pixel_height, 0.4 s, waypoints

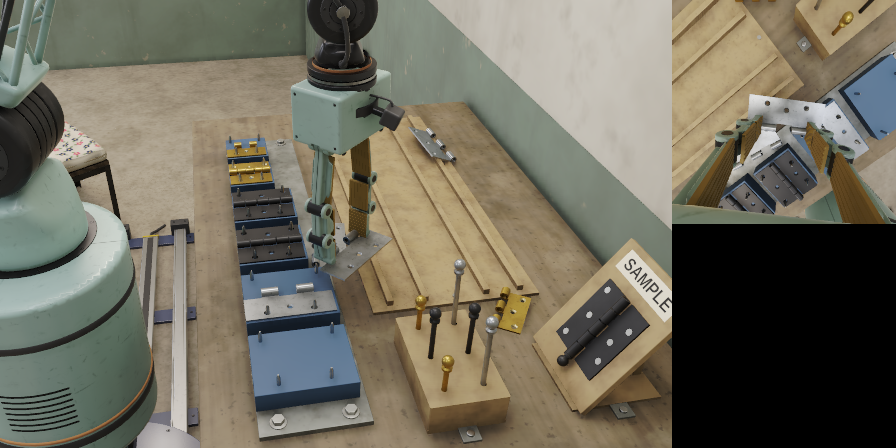R 13 570 825, 1 100 -2, -59 -1 -81, 75. Base. Camera 659, 0 56 83, 100 -1 0

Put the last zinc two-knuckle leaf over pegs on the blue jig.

R323274089501557500490 B500500500
